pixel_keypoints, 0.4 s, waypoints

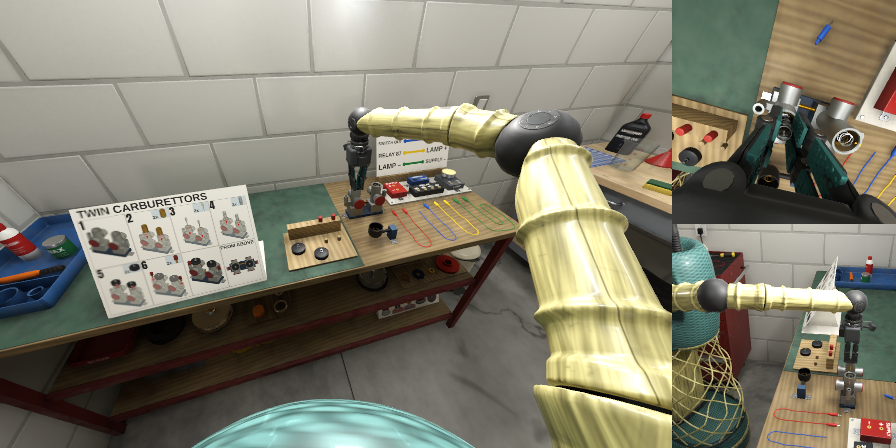R 82 -161 894, 0 77 64, 96 -17 21, 16. Camera 592, 0 -78 -63

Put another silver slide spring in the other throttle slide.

R522395503516438504522437501
